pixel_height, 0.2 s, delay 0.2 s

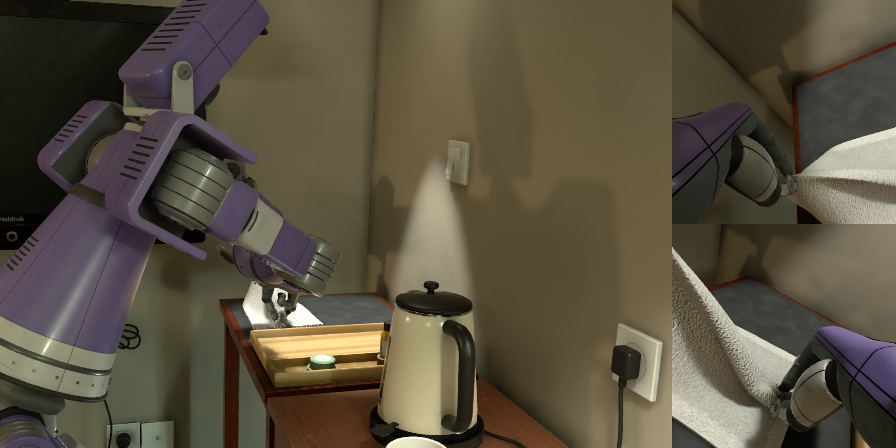R -108 507 1625, -2 98 22, 92 -7 40, 0, tips 16 37 123, 16 56 124, 7 45 63, -10 43 55. L -161 386 1796, -6 100 -4, -79 -8 -61, 0, tips 15 -37 124, 17 -52 124, 7 -45 62, -10 -43 56. Base. Camera 531, 1 18 98, 100 -4 0

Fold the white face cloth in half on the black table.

R279298064491500502501t501515495i503483493m500500500r500500500 L263244149500499500500t502482493i503515493m500500500r500500500 B500500500
